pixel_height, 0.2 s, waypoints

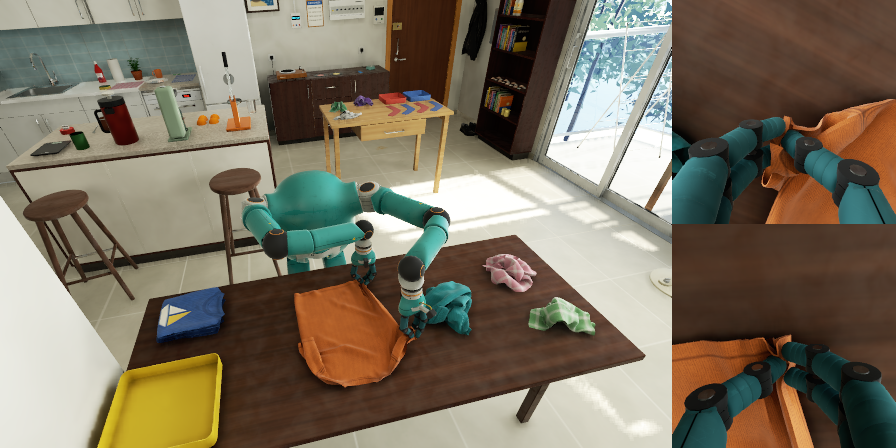R 62 933 948, 0 100 -1, 98 0 20, 0, tips 0 -7 146, 12 6 146, -12 7 146. L 196 891 670, 7 98 -17, -82 -4 -57, 0, tips 0 6 147, 12 -7 147, -12 -7 147. Base. Camera 959, -3 58 82, 100 5 0

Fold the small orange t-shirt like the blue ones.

R363277034502500493501t500512494i500493497m500492497 L408329085499506496501t500485493i500511495m500512495 B500500500
